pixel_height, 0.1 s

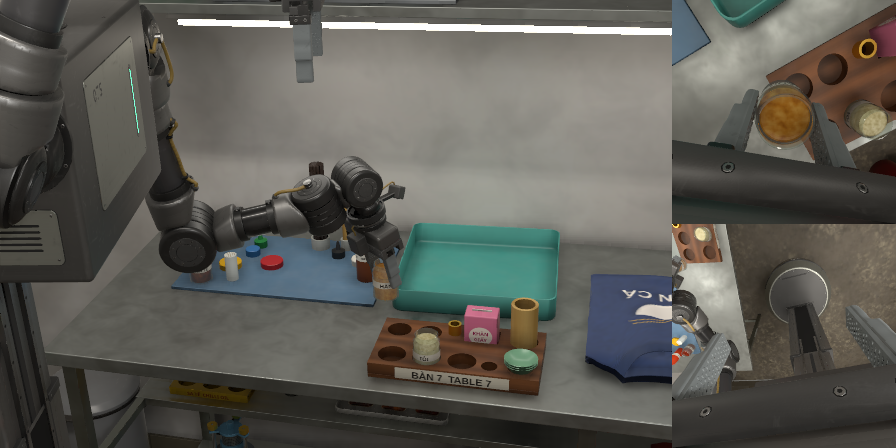R -50 347 1244, 0 100 0, -8 0 -100, 110. L 50 866 1624, 22 96 15, 55 0 -83, 47. Base. Camera 1004, -2 42 91, 100 5 0

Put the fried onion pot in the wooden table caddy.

R309058657 L409282144500519499497 B500500500
